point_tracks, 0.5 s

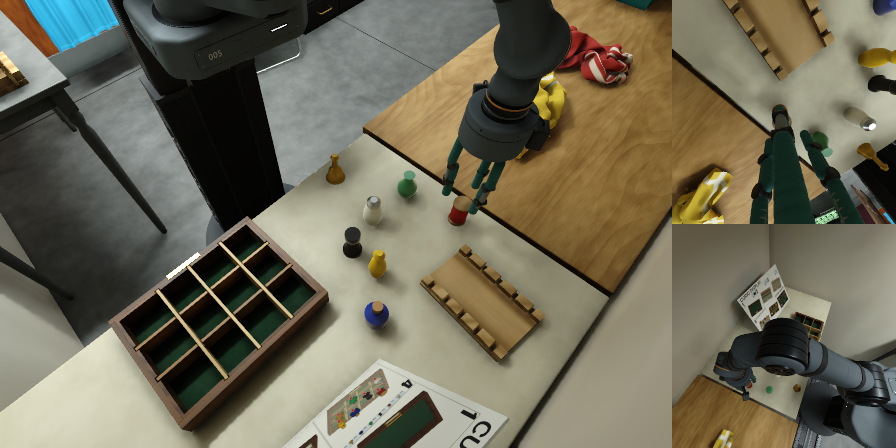R 241 -58 718, 1 53 84, -71 60 -37, 53. Base. Camera 672, -3 -54 -84
0: (485.6, 146.1, 0.617)
1: (476.6, 180.5, 0.732)
2: (453.5, 203.0, 0.705)
base: (0.000, 0.000, 0.000)

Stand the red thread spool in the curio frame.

0: (485.2, 149.5, 0.623)
1: (477.3, 183.1, 0.738)
2: (454.2, 205.6, 0.711)
